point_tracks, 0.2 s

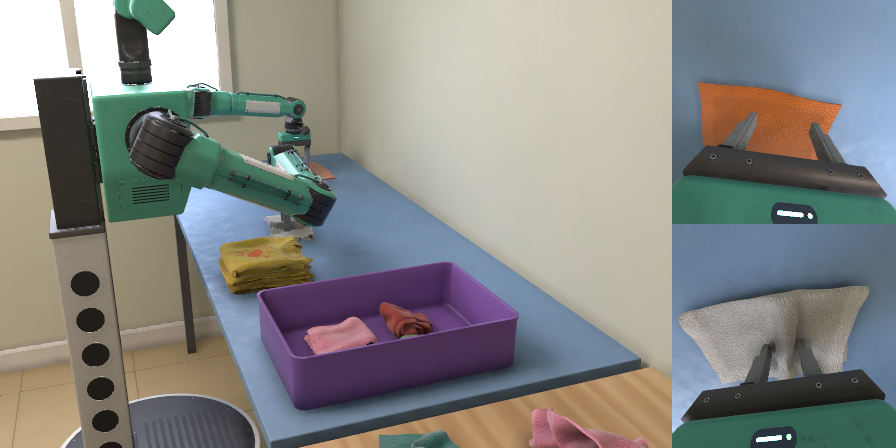R -150 2 2114, 2 94 34, 22 33 -92, 38. L -149 -218 2585, 1 94 34, -94 12 -31, 78. Base. Camera 740, -2 -94 -34
0: (283.1, 185.3, 2.073)
1: (283.5, 220.5, 2.141)
2: (286.4, 226.9, 2.088)
10: (293.3, 131.3, 2.545)
11: (281.4, 164.8, 2.570)
12: (307.0, 162.2, 2.601)
base: (0.000, 0.000, 0.000)

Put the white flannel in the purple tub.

0: (283.2, 186.2, 2.074)
1: (283.5, 221.5, 2.141)
2: (286.4, 227.8, 2.089)
10: (293.3, 131.4, 2.545)
11: (281.5, 164.9, 2.571)
12: (307.1, 162.3, 2.601)
